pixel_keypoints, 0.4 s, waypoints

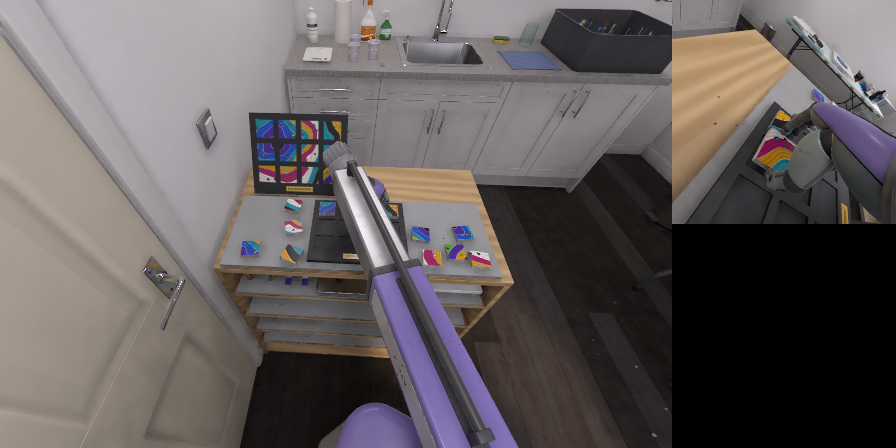R 115 -66 962, -1 64 77, 100 4 -2, 50, tips 15 14 122, 24 78 123, 7 79 123, -8 29 64, -17 31 56. Base. Camera 751, 0 -65 -76

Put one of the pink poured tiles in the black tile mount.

R536429504525469503541471503t501516497i499491499m500491498r500500499l500500501 B500500500
